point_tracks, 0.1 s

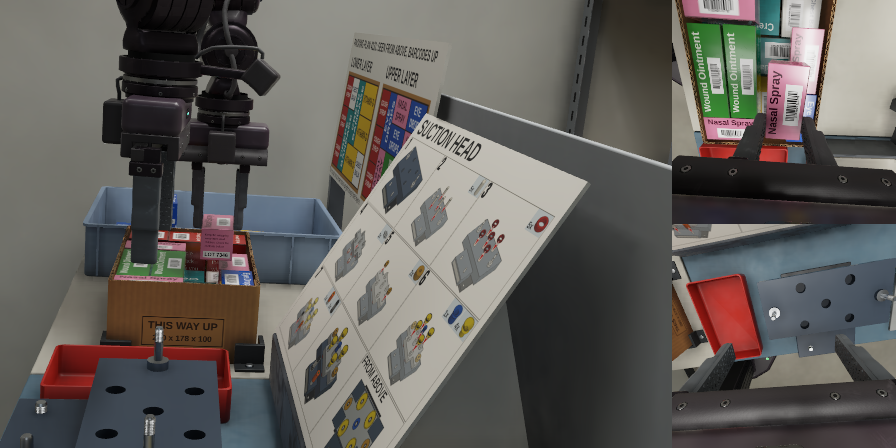R -161 7 780, -9 97 22, 8 22 -97, 110. L -147 -7 1102, -8 97 22, 99 5 12, 38. Base. Camera 409, 9 -97 -22
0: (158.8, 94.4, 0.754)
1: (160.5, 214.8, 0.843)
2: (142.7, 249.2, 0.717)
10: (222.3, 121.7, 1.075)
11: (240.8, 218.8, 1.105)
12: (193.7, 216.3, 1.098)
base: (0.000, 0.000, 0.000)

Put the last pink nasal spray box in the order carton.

0: (158.6, 94.1, 0.754)
1: (160.4, 214.6, 0.843)
2: (142.5, 249.1, 0.717)
10: (212.2, 124.2, 1.040)
11: (229.0, 224.1, 1.071)
12: (185.3, 222.0, 1.063)
